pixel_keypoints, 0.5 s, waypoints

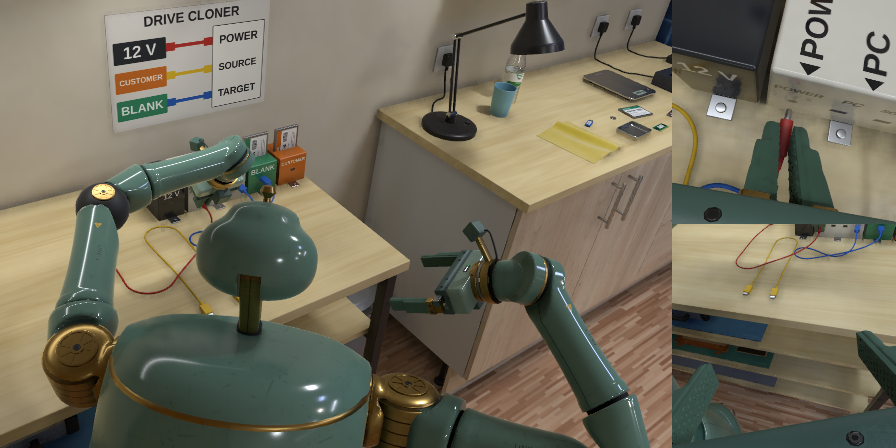R 130 96 1145, -77 6 63, 51 -54 67, 110. L -305 -53 1572, -44 40 80, 78 -27 57, 9. Base. Camera 938, 12 -81 -57

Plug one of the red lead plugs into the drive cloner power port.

R641584500 L380425505368458503361462507 B500500500
